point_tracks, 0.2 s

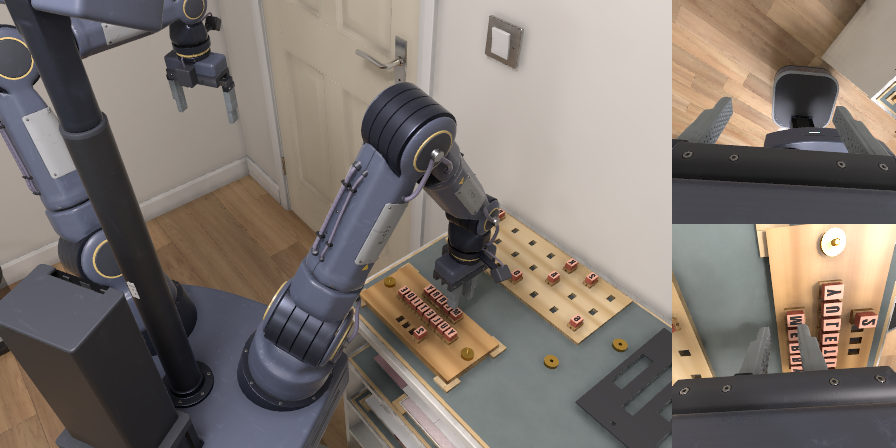R 238 139 1160, 5 73 68, -81 43 -40, 29. L -258 -227 1215, 5 73 68, 91 25 -33, 110. Base. Camera 984, -5 -73 -68
0: (465.4, 252.1, 1.079)
1: (468.6, 289.9, 1.170)
2: (450.0, 302.1, 1.151)
10: (193.2, 54.2, 1.133)
11: (233.8, 115.4, 1.193)
12: (179.1, 103.5, 1.236)
base: (0.000, 0.000, 0.000)

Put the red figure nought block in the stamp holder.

0: (488.9, 240.4, 1.103)
1: (490.5, 278.1, 1.195)
2: (472.6, 289.9, 1.175)
10: (193.2, 54.2, 1.132)
11: (233.8, 115.4, 1.192)
12: (179.1, 103.5, 1.236)
